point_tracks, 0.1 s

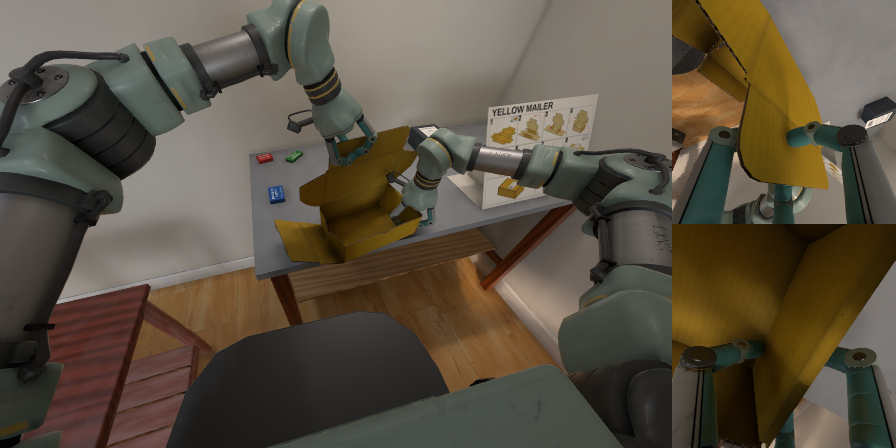R 214 -11 669, -4 61 79, 93 -27 25, 31, tips 0 -31 141, 17 11 132, -16 12 132. L 44 -149 499, 40 49 77, -38 -68 63, 1, tips 0 12 131, 6 -4 130, -5 -4 129. Base. Camera 504, 0 -68 -73
0: (420.3, 190.2, 0.574)
1: (399.4, 221.7, 0.663)
2: (413.9, 217.1, 0.676)
3: (0.000, -0.031, 0.141)
4: (0.017, 0.011, 0.132)
5: (-0.016, 0.012, 0.132)
10: (332.5, 108.4, 0.406)
11: (352.6, 153.7, 0.506)
12: (356.8, 158.4, 0.492)
13: (0.000, 0.012, 0.131)
14: (0.006, -0.004, 0.130)
15: (-0.005, -0.004, 0.129)
base: (0.000, 0.000, 0.000)

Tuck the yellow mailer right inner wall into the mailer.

0: (418.7, 190.3, 0.574)
1: (395.0, 222.8, 0.659)
2: (415.4, 216.4, 0.678)
3: (0.000, -0.034, 0.131)
4: (0.030, 0.017, 0.133)
5: (-0.032, 0.018, 0.133)
10: (331.7, 110.7, 0.410)
11: (351.6, 155.2, 0.510)
12: (356.4, 160.5, 0.494)
13: (0.000, -0.003, 0.119)
14: (-0.012, 0.007, 0.112)
15: (0.011, 0.007, 0.112)
